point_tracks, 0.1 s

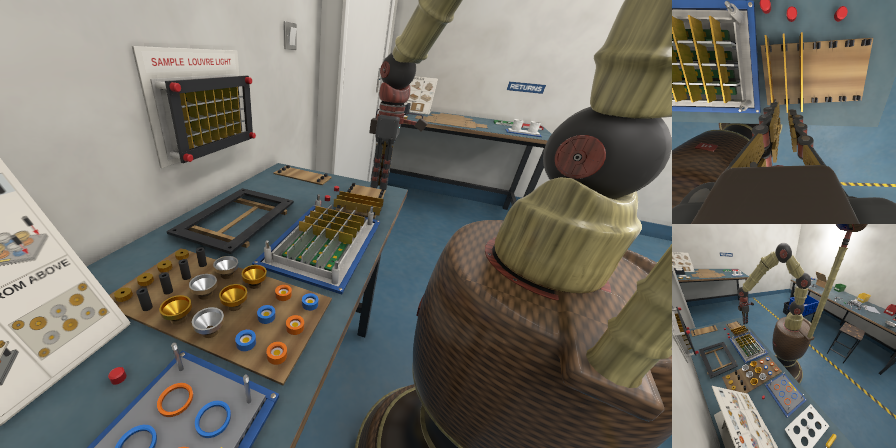R 125 -122 844, -8 87 49, 30 -45 84, 13. Base. Camera 412, 7 -86 -50
0: (386.2, 136.7, 0.785)
1: (378.1, 181.6, 0.830)
2: (380.2, 177.8, 0.858)
base: (0.000, 0.000, 0.000)

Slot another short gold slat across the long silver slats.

0: (388.6, 142.4, 0.821)
1: (380.9, 185.1, 0.867)
2: (382.7, 181.2, 0.895)
